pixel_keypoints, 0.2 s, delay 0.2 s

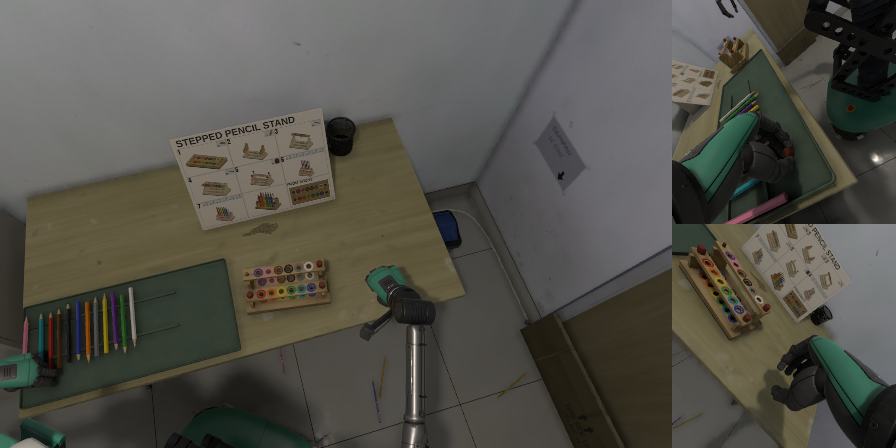R 108 172 1071, 9 38 92, -50 -78 37, 24, tips 15 27 124, 21 66 125, 4 66 126, -13 67 122, -28 69 110. L -740 401 1098, -1 44 90, -97 23 -13, 8, tips 16 -35 124, 24 -60 125, 6 -57 125, -10 -40 61, -21 -40 55. Base. Camera 1937, 1 -44 -90

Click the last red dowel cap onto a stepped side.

R543584500548615499537589501t500500500i500500500r500499500l500500500 L173713469201729470209725469t501490497i499505498m500505498r500500496l500500498 B500500500
